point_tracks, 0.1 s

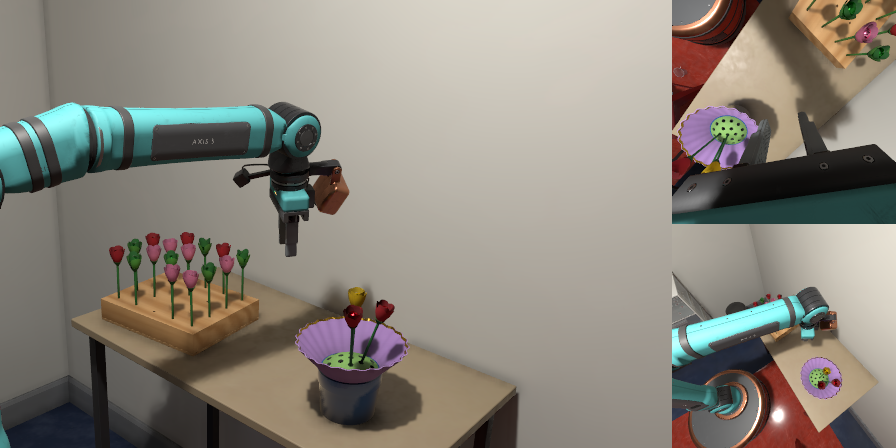R -90 37 1333, -5 89 46, -30 -45 84, 39. Base. Camera 735, 6 -95 -32
0: (288.1, 184.0, 1.278)
1: (290.5, 250.3, 1.308)
2: (282.8, 235.3, 1.358)
base: (0.000, 0.000, 0.000)

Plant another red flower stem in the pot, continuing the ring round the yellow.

0: (269.0, 177.7, 1.344)
1: (271.1, 241.5, 1.370)
2: (264.4, 228.3, 1.420)
